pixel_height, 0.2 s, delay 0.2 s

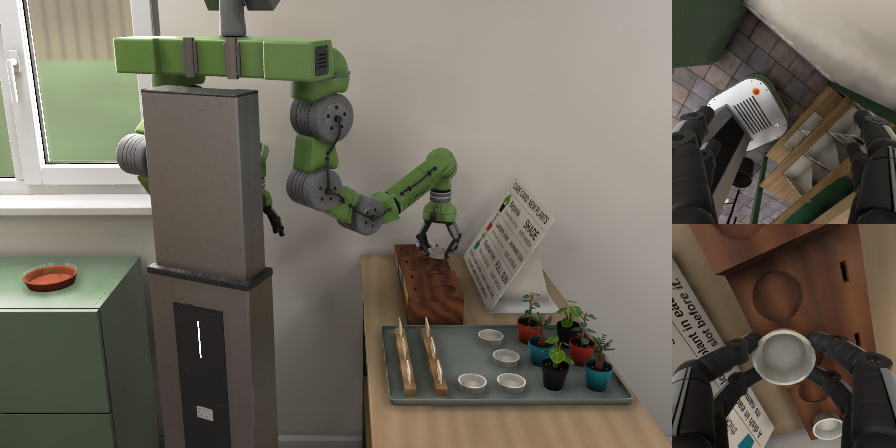R 288 687 1860, 0 100 0, -94 0 34, 41, tips 19 -28 146, 18 29 146, -18 28 146, -18 -28 146. L -243 680 1982, 0 100 0, 81 0 59, 126, tips 18 74 147, 18 -74 147, -18 -74 147, -18 74 147. Base. Camera 797, 0 31 95, 100 1 0

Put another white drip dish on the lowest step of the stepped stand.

R431244095501486500485t500511497i500484496m500484496r500516496 L256235117500500500500 B500500500
